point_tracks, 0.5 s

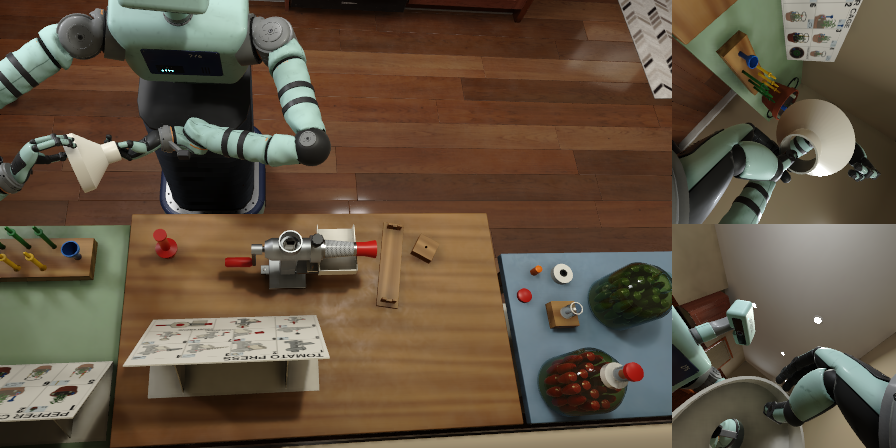R -562 -159 1125, 77 -24 59, 42 -50 -76, 25, tips 13 21 105, 18 59 105, 3 59 105. L -515 -188 1214, -63 -18 -76, 72 -49 -48, 0, tips 26 -50 98, 15 -42 103, 4 -36 101. Base. Camera 2173, 12 -38 -92
0: (2.7, 156.9, 1.054)
1: (67.2, 153.8, 1.142)
2: (68.1, 140.7, 1.108)
3: (0.013, 0.021, 0.105)
4: (0.018, 0.059, 0.105)
5: (0.003, 0.059, 0.105)
10: (154.9, 155.0, 1.305)
11: (110.4, 137.7, 1.210)
12: (105.9, 142.7, 1.219)
13: (0.026, -0.050, 0.098)
14: (0.015, -0.042, 0.103)
15: (0.004, -0.036, 0.101)
base: (0.000, 0.000, 0.000)

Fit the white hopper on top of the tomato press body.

0: (6.3, 155.4, 1.056)
1: (70.5, 151.6, 1.141)
2: (71.4, 140.3, 1.112)
3: (0.013, 0.023, 0.104)
4: (0.018, 0.055, 0.105)
5: (0.004, 0.055, 0.105)
10: (154.7, 155.0, 1.305)
11: (110.3, 137.7, 1.209)
12: (105.8, 142.7, 1.219)
13: (0.017, -0.060, 0.092)
14: (0.017, -0.028, 0.097)
15: (0.004, -0.035, 0.101)
